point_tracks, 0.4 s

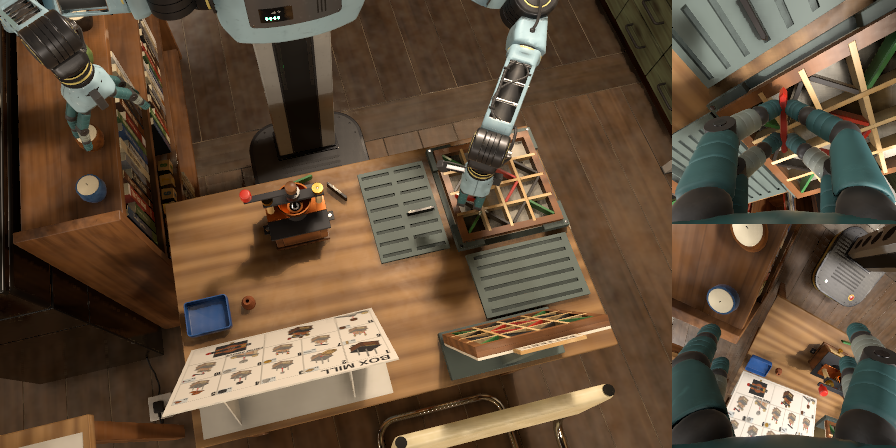R -429 -202 1029, 2 36 93, 73 -64 23, 112, tips 19 -66 131, 19 66 131, -19 66 131, -19 -66 131. L 313 -64 1260, 6 38 92, 29 -89 35, 0, tips 19 7 130, 19 -9 130, -19 -8 131, -19 8 130. Base. Camera 1232, -2 -36 -93
0: (80.7, 78.8, 0.917)
1: (80.6, 137.9, 1.014)
2: (137.9, 96.8, 1.044)
3: (0.019, -0.066, 0.131)
4: (0.019, 0.066, 0.131)
5: (-0.019, 0.066, 0.131)
6: (-0.019, -0.066, 0.131)
10: (478.6, 171.3, 1.149)
11: (470.1, 191.8, 1.264)
12: (468.4, 199.2, 1.257)
13: (0.019, 0.007, 0.130)
14: (0.019, -0.009, 0.130)
15: (-0.019, -0.008, 0.131)
16: (-0.019, 0.008, 0.130)
base: (0.000, 0.000, 0.000)

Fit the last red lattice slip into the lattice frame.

0: (81.0, 78.6, 0.917)
1: (80.7, 137.8, 1.014)
2: (138.1, 96.8, 1.044)
10: (502.5, 164.9, 1.177)
11: (494.4, 187.0, 1.290)
12: (490.5, 193.4, 1.284)
13: (0.019, -0.020, 0.111)
14: (0.019, 0.032, 0.096)
15: (-0.019, 0.033, 0.094)
16: (-0.019, -0.032, 0.096)
